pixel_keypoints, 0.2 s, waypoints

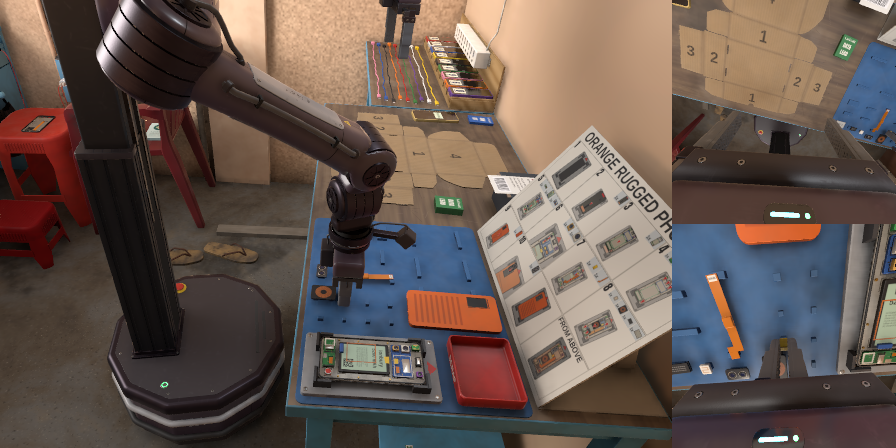R 14 124 814, -6 80 60, -4 60 -80, 9. L 131 -393 1025, -6 80 60, 16 60 -78, 110. Base. Camera 607, 6 -80 -60

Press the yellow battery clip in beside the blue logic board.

R513518493507592490507607495 L567144500 B500500500
